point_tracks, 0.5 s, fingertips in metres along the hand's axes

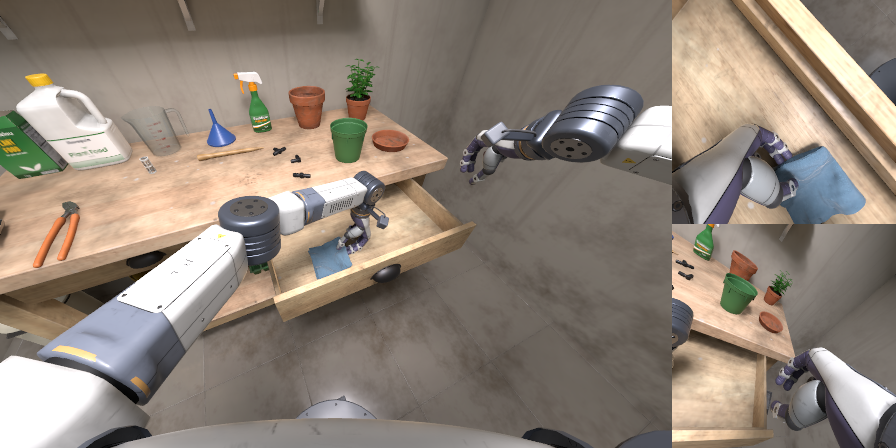R 311 -117 514, -1 52 86, -3 -86 52, 22, tips 15 28 124, 24 65 125, 6 65 125, -10 40 66, -22 40 59. L 27 77 719, -66 67 33, -65 -30 -70, 27, tips 15 -26 124, 24 -68 125, 6 -68 125, -10 -40 66, -22 -39 60. Base. Camera 607, 0 -69 -73
0: (504.5, 125.8, 0.412)
1: (473.4, 179.1, 0.504)
2: (467.2, 165.7, 0.525)
3 thumb: (0.015, 0.028, 0.124)
4 index: (0.024, 0.065, 0.125)
5 middle: (0.006, 0.065, 0.125)
6 ring: (-0.010, 0.040, 0.066)
7 little: (-0.022, 0.040, 0.059)
10: (370.1, 221.7, 0.679)
11: (338.8, 245.4, 0.702)
12: (348.0, 248.6, 0.735)
13 thumb: (0.015, -0.026, 0.124)
14 index: (0.024, -0.068, 0.125)
15 middle: (0.006, -0.068, 0.125)
16 ring: (-0.010, -0.040, 0.066)
17 little: (-0.022, -0.039, 0.060)
base: (0.000, 0.000, 0.000)

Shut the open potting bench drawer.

0: (504.6, 125.8, 0.412)
1: (473.4, 179.1, 0.504)
2: (467.2, 165.6, 0.525)
3 thumb: (0.015, 0.028, 0.125)
4 index: (0.024, 0.064, 0.126)
6 ring: (-0.010, 0.040, 0.065)
7 little: (-0.021, 0.040, 0.059)
10: (374.6, 205.1, 0.612)
11: (347.3, 236.5, 0.656)
12: (358.7, 236.9, 0.685)
17 little: (-0.021, -0.039, 0.059)
